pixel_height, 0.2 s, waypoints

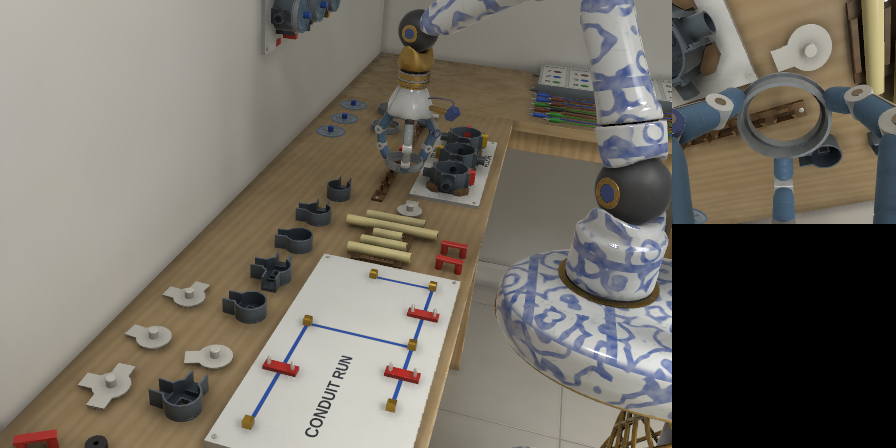R 163 555 1279, -1 100 0, -91 0 -42, 66, tips 0 -41 146, 36 20 146, -36 20 146. Base. Camera 655, 2 49 87, 100 -5 0

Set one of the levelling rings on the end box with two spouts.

R429151100500482499485t500512497i483491495m517491495 B500500500
